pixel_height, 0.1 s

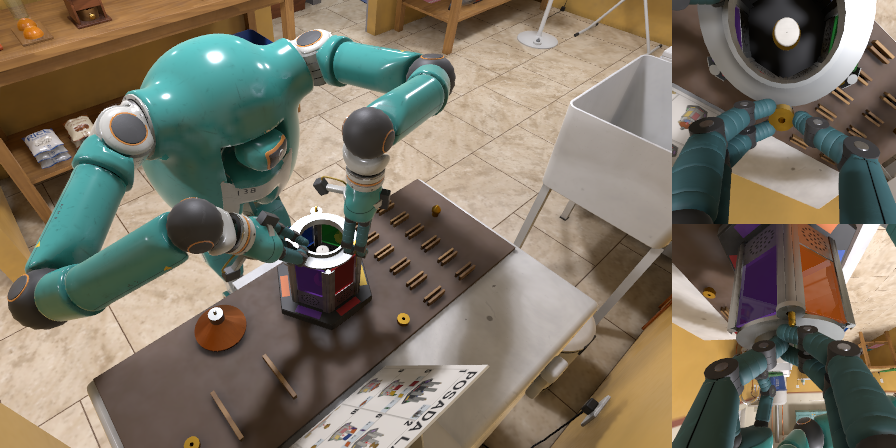R -63 593 482, 52 74 43, -65 1 76, 0, tips 0 -4 145, 12 2 145, -12 3 146. L 46 593 500, 0 100 0, 33 0 94, 14, tips 0 16 145, 12 -15 146, -12 -15 146. Base. Camera 777, 0 74 67, 100 0 0

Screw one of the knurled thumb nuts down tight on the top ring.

R299250178500500501500t500503499i500498500m500497499 L359241184500499500486t500494498i500505499m500504499 B500500500
